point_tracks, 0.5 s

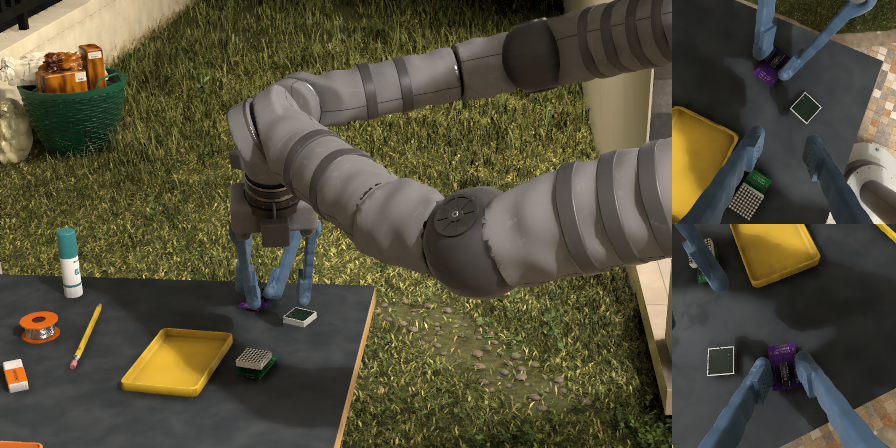R -103 83 1505, -19 98 -9, -90 -14 41, 26. L -72 83 1388, 0 74 67, 100 -5 6, 44. Camera 1461, -3 -93 -37
0: (275.9, 197.9, 1.516)
1: (273.5, 287.8, 1.496)
2: (243.8, 282.4, 1.514)
10: (273.6, 218.0, 1.308)
11: (302.8, 288.9, 1.390)
12: (251.4, 291.8, 1.386)

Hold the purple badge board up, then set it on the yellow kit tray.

0: (278.3, 198.7, 1.522)
1: (279.3, 288.6, 1.493)
2: (239.1, 281.3, 1.519)
10: (273.7, 217.9, 1.308)
11: (302.9, 288.9, 1.390)
12: (251.5, 291.8, 1.386)
